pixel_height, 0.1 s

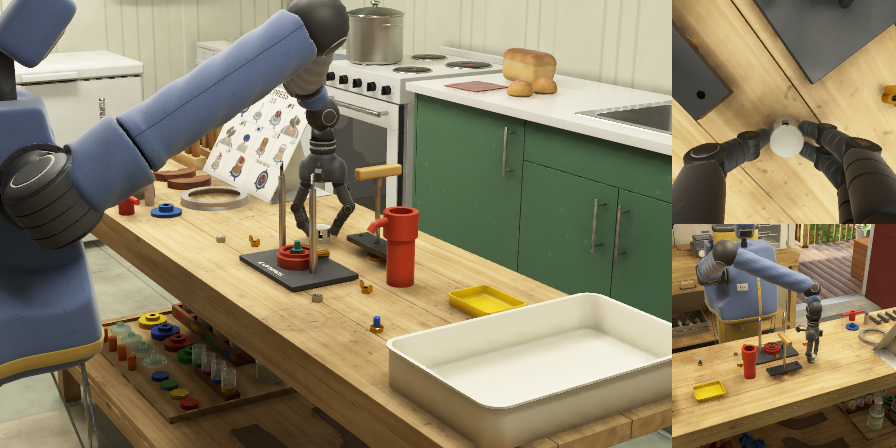R -29 705 2359, 0 100 0, -99 0 17, 35, tips 0 -28 176, 15 28 178, -15 30 178. Camera 742, 0 28 96, 100 0 0

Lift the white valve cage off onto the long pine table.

R322226037500499500504t500497500i500503500m500503500
